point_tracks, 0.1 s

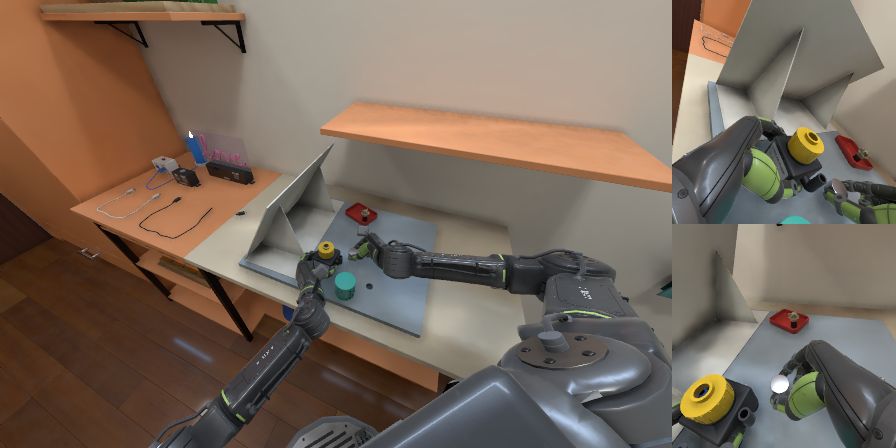R 58 89 718, -58 40 71, 40 -61 68, 14, tips 15 25 124, 16 64 125, 7 43 69, -10 40 61, -21 39 55. L -36 116 693, 52 -19 83, 83 37 -42, 60, tips 15 -11 124, 24 -86 125, 6 -86 126, -10 -43 56, -22 -42 51. Base. Head -25 42. Camera 608, 0 -74 -67
0: (380.9, 237.7, 0.633)
1: (351.5, 254.9, 0.706)
2: (355.2, 247.5, 0.729)
3: (0.015, 0.025, 0.124)
4: (0.016, 0.064, 0.125)
5: (0.007, 0.043, 0.069)
6: (-0.010, 0.040, 0.061)
7: (-0.021, 0.039, 0.055)
10: (297.7, 276.0, 0.593)
11: (334.1, 266.8, 0.676)
12: (313.0, 255.2, 0.710)
13: (0.015, -0.011, 0.124)
14: (0.024, -0.086, 0.125)
15: (0.006, -0.086, 0.126)
16: (-0.010, -0.043, 0.056)
17: (-0.022, -0.042, 0.051)
base: (0.000, 0.000, 0.000)
head: (-0.432, 0.736)

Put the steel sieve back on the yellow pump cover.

0: (382.1, 226.0, 0.600)
1: (351.9, 243.7, 0.678)
2: (354.2, 239.3, 0.691)
3: (0.017, 0.041, 0.120)
4: (0.018, 0.047, 0.120)
5: (0.007, 0.043, 0.067)
6: (-0.010, 0.040, 0.059)
7: (-0.021, 0.039, 0.054)
10: (297.7, 276.0, 0.593)
11: (332.1, 265.7, 0.679)
12: (314.9, 256.2, 0.707)
13: (0.019, -0.057, 0.110)
14: (0.021, -0.061, 0.121)
15: (0.006, -0.061, 0.119)
16: (-0.011, -0.043, 0.056)
